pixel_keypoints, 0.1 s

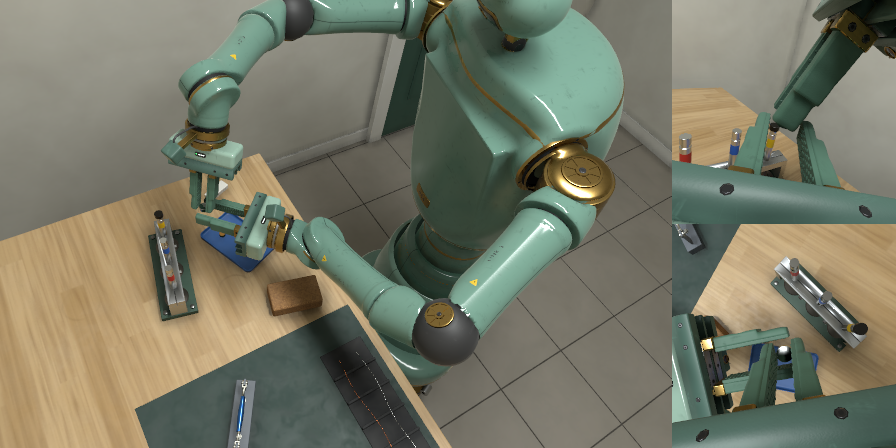R -232 -37 917, -19 81 56, -96 -26 6, 15. L -230 -23 935, -96 -27 6, 25 -78 57, 28. Camera 946, 11 -58 -81

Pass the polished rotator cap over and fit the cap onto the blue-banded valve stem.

R371375500376470500360464500 L435507500375467498367493502
